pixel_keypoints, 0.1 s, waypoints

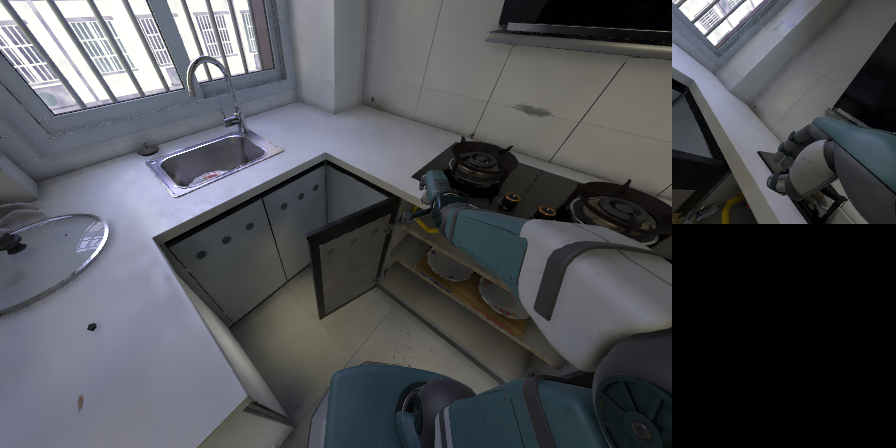R 256 -89 648, 11 13 99, 14 -98 12, 18, tips 15 30 125, 24 63 125, 6 63 125. Base. Head 6 46. Camera 1273, 0 -70 -72

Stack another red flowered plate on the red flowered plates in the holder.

R601432500586460501587445499t500500500i499499500m500499500 B551503572 E499500
